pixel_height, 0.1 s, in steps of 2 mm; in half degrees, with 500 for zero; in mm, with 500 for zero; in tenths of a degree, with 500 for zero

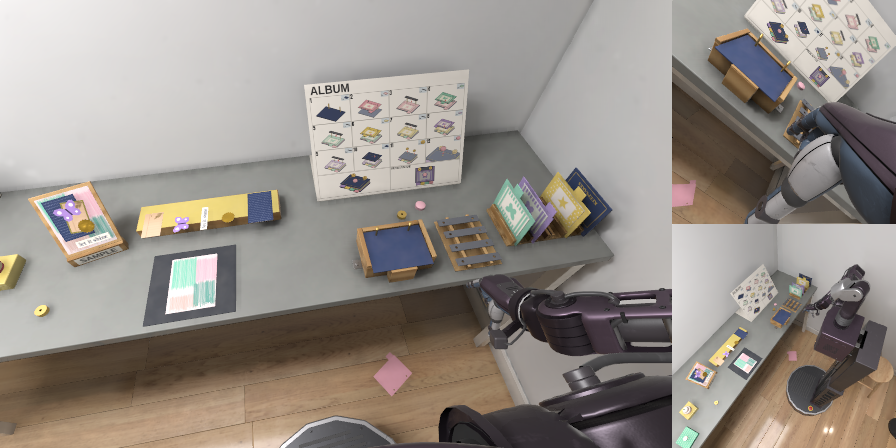R 273 602 241, 0 100 0, -18 0 98, 60, tips 12 -10 103, 13 88 104, 5 36 63, -8 33 55, -17 33 50. Base. Camera 1554, 0 81 59, 100 0 0

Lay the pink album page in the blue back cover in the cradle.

R476311465500500500501t500501500i501501500m500500500r500500500l500500500 B500500500
